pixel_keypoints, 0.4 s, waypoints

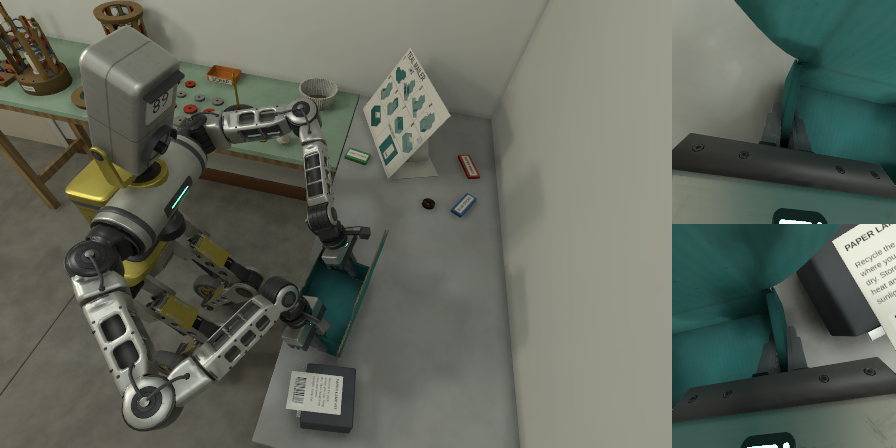R -32 290 873, 40 70 59, -38 72 -59, 9. L 49 127 1006, 40 69 60, -38 72 -58, 9. Base. Camera 907, 7 -61 -79

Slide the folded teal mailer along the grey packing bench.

R463636500489664506482690494 L500525499514577495519557505 B500500500
